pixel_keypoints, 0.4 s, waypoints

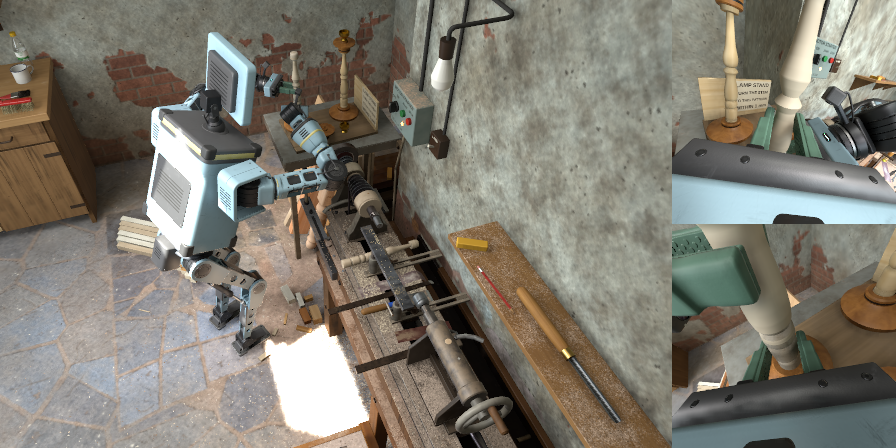R -165 -499 2294, 6 -30 95, 100 4 -5, 34. L -170 -567 2219, 96 21 -17, -27 71 -65, 27. Base. Camera 2450, -1 -69 -72

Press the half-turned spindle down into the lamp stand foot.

R458334503459330503464330504 L433292502459302507461298499 B500500500
